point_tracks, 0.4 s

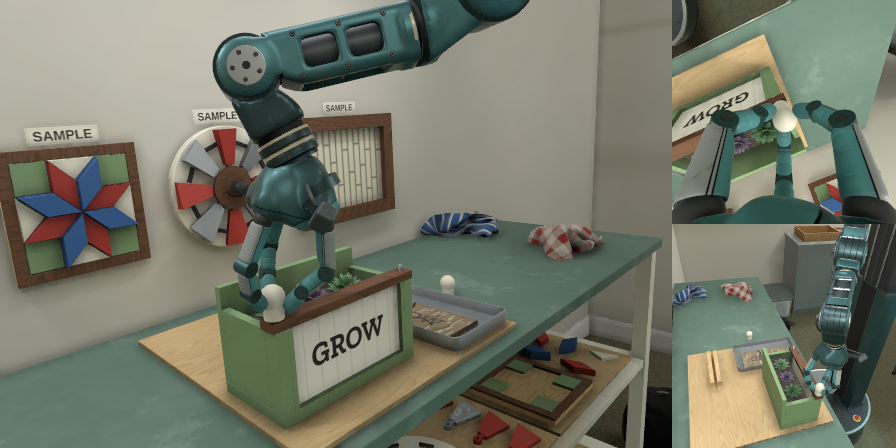R -70 80 558, -21 95 25, -97 -24 8, 24, tips 0 -19 152, 18 10 152, -18 11 151. Base. Camera 361, -7 -98 -21
0: (293.2, 191.8, 0.529)
1: (291.8, 299.0, 0.557)
2: (254.5, 289.4, 0.560)
3: (0.000, -0.019, 0.152)
4: (0.018, 0.010, 0.152)
5: (-0.018, 0.011, 0.151)
base: (0.000, 0.000, 0.000)

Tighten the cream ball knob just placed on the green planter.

0: (274.5, 195.5, 0.507)
1: (277.2, 300.4, 0.548)
2: (266.6, 287.2, 0.570)
3: (0.000, -0.012, 0.149)
4: (0.009, 0.005, 0.148)
5: (-0.012, 0.006, 0.148)
